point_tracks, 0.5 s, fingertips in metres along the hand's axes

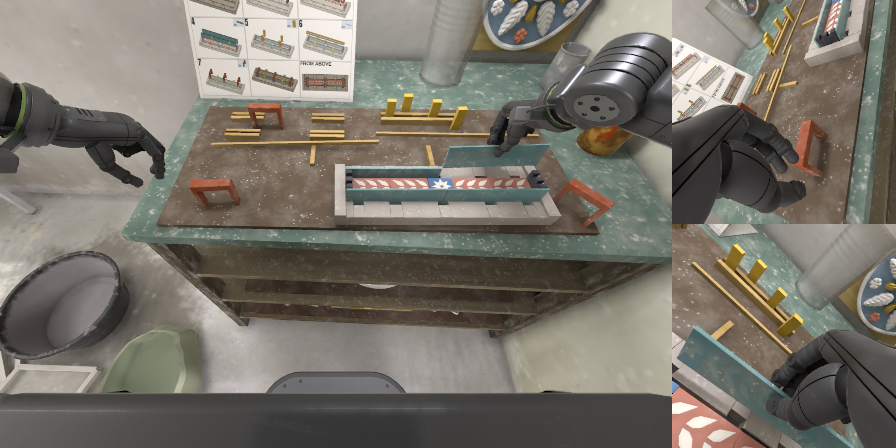R 291 -135 503, 0 56 83, 0 -83 56, 0, tips 13 33 104, 21 44 105, 5 45 105, -9 35 47, -18 35 43. L -280 -72 411, 0 56 83, -71 58 -39, 15, tips 12 -25 105, 20 -53 106, 5 -53 105, -9 -34 55, -18 -33 50. Base. Head 0 56. Camera 1183, 0 -56 -83
0: (536.7, 82.7, 0.403)
1: (498.5, 151.5, 0.497)
2: (495.0, 144.0, 0.509)
3 thumb: (0.013, 0.033, 0.104)
4 index: (0.021, 0.044, 0.105)
5 middle: (0.005, 0.045, 0.105)
6 ring: (-0.009, 0.035, 0.047)
7 little: (-0.018, 0.035, 0.043)
10: (84.1, 98.1, 0.312)
11: (132.8, 180.2, 0.404)
12: (156.2, 167.9, 0.418)
13 thumb: (0.012, -0.025, 0.105)
14 index: (0.020, -0.053, 0.106)
15 middle: (0.005, -0.053, 0.105)
16 ring: (-0.009, -0.034, 0.055)
17 little: (-0.018, -0.033, 0.050)
base: (0.000, 0.000, 0.000)
head: (0.000, 0.978)

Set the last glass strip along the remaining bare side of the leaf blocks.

0: (535.4, 102.0, 0.406)
1: (494.6, 162.3, 0.507)
2: (492.1, 153.9, 0.516)
3 thumb: (0.014, 0.048, 0.097)
4 index: (0.019, 0.037, 0.102)
5 middle: (0.004, 0.038, 0.101)
6 ring: (-0.009, 0.034, 0.048)
10: (83.9, 98.1, 0.311)
11: (132.8, 180.3, 0.404)
12: (156.2, 167.9, 0.418)
